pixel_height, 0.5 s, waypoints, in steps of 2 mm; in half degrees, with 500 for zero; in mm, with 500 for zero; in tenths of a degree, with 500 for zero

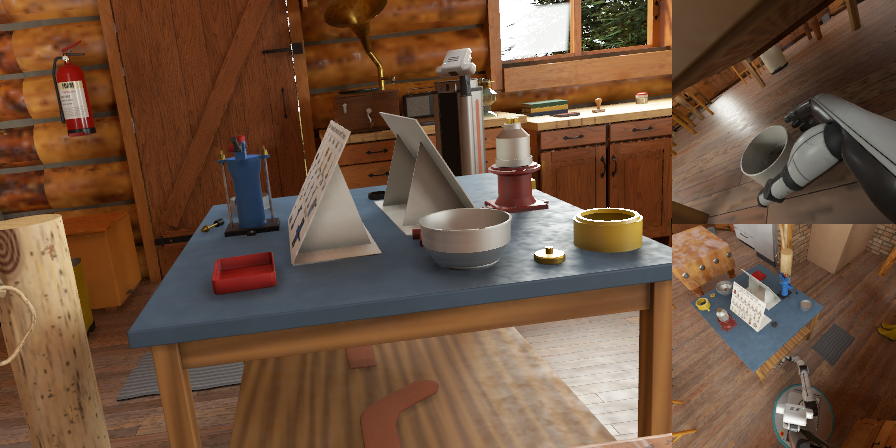R 191 1024 1911, 89 39 -24, -25 0 -97, 136, tips 21 -15 175, 30 149 177, 6 149 178, -18 150 173, -40 147 146. Base. Camera 1097, -3 23 97, 99 11 0

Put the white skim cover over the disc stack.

R433370035500500500499t500500501i500500501m500500500r500500500l500499500 B500500500
